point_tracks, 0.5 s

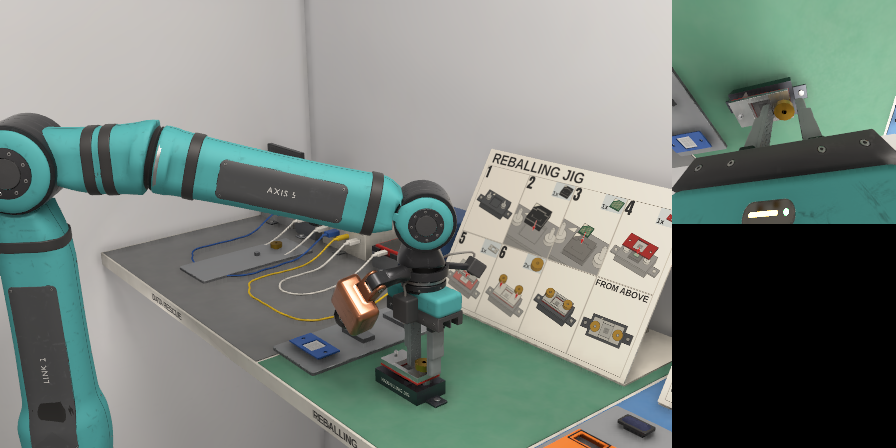R 128 200 1214, 4 95 32, 59 23 -77, 33. Camera 632, -4 -95 -31
0: (422.6, 284.2, 1.176)
1: (411.0, 354.0, 1.234)
2: (435.3, 367.2, 1.193)

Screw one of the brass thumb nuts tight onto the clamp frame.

0: (422.5, 284.4, 1.175)
1: (405.7, 363.2, 1.208)
2: (440.3, 358.1, 1.219)
